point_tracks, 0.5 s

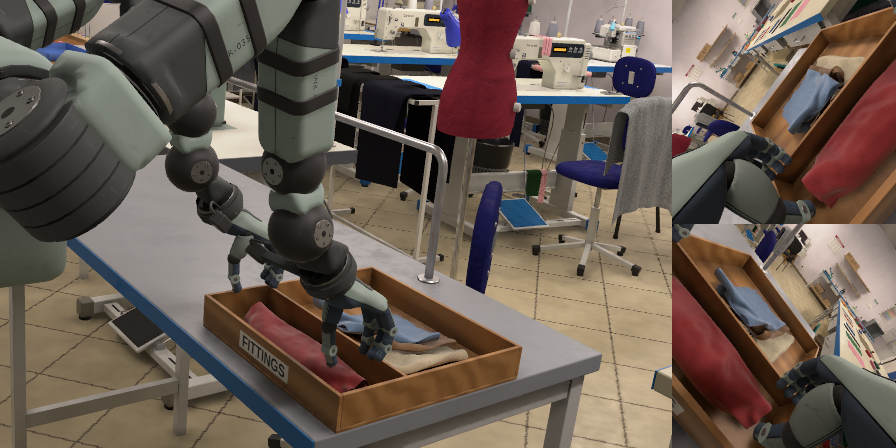R 17 156 1054, -7 95 31, 78 -14 61, 42, tips 12 12 104, 18 66 105, 3 67 105, -10 67 103. L -115 83 1235, -8 95 30, -83 11 -55, 43, tips 13 -11 104, 18 -67 105, 3 -67 105, -11 -67 102. Base. Camera 1354, 9 -95 -30
0: (357.0, 259.0, 1.017)
1: (329.0, 357.2, 1.035)
2: (368.0, 345.7, 1.073)
3: (0.012, 0.012, 0.104)
4: (0.018, 0.066, 0.105)
5: (0.003, 0.067, 0.105)
6: (-0.010, 0.067, 0.103)
10: (258.4, 200.8, 1.199)
11: (234.3, 284.7, 1.218)
12: (273.5, 278.3, 1.253)
13: (0.013, -0.011, 0.104)
14: (0.018, -0.067, 0.105)
15: (0.003, -0.067, 0.105)
16: (-0.011, -0.067, 0.102)
base: (0.000, 0.000, 0.000)

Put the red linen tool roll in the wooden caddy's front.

0: (366.4, 227.6, 1.012)
1: (335.2, 327.6, 1.027)
2: (379.5, 315.7, 1.070)
3: (0.012, 0.007, 0.104)
4: (0.018, 0.072, 0.105)
5: (0.004, 0.072, 0.105)
6: (-0.010, 0.072, 0.103)
10: (265.4, 173.9, 1.194)
11: (238.5, 258.9, 1.210)
12: (282.8, 252.4, 1.250)
13: (0.012, -0.006, 0.104)
14: (0.018, -0.073, 0.105)
15: (0.003, -0.073, 0.105)
16: (-0.011, -0.073, 0.102)
